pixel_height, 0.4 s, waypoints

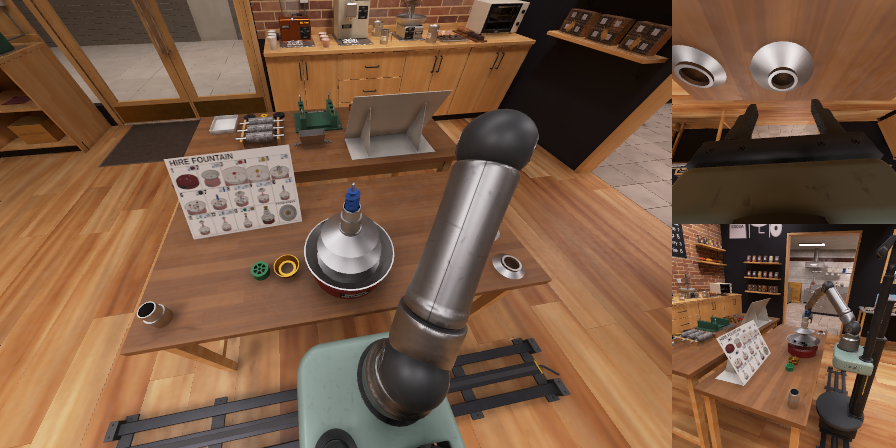R 545 590 550, 51 85 16, -30 0 95, 77. Base. Camera 711, 0 77 63, 100 0 0

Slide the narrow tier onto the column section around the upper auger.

R489215074500501500500 B500500500
